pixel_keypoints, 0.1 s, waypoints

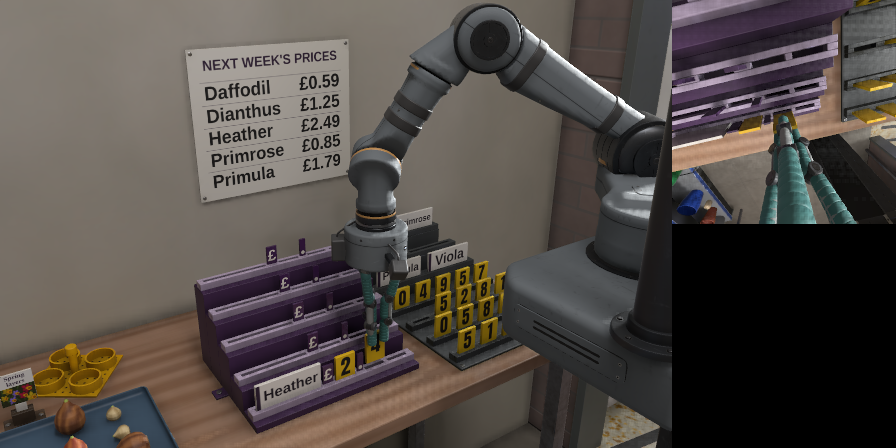R 67 187 1024, 2 93 36, 48 -32 82, 11. Base. Camera 623, -2 -93 -36

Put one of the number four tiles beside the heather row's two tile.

R539580505535679510541670501 B500500500
